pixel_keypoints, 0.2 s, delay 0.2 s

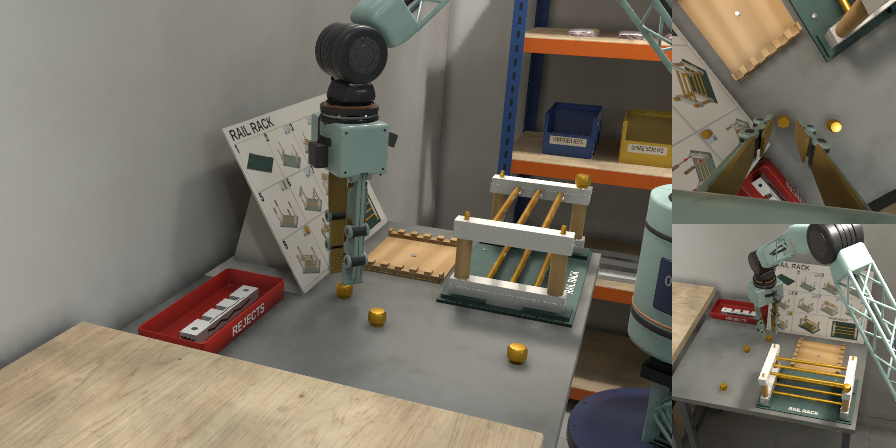R 15 65 1227, -2 94 33, 40 31 -86, 42. Base. Camera 1316, 3 -95 -32

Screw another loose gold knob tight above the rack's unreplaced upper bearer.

R510474508501567507515588507 B500500500
